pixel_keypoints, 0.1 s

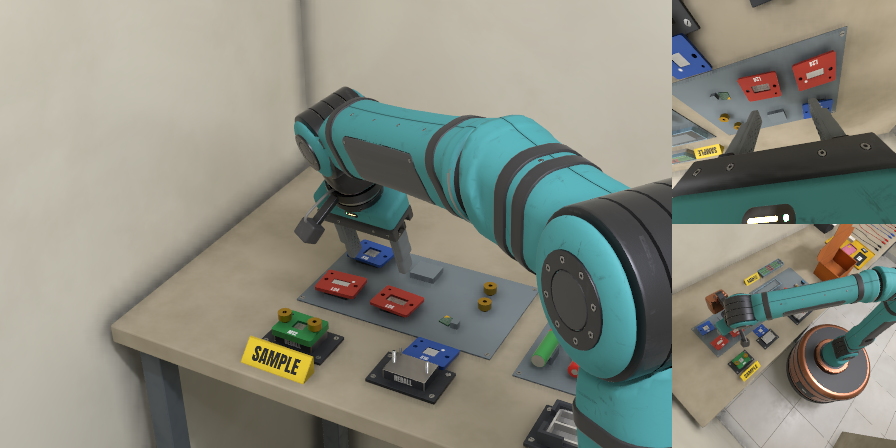R 55 39 1356, 23 65 73, -83 -25 49, 66. Camera 806, -4 -86 -51

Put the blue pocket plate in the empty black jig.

R546486460596594461535566462
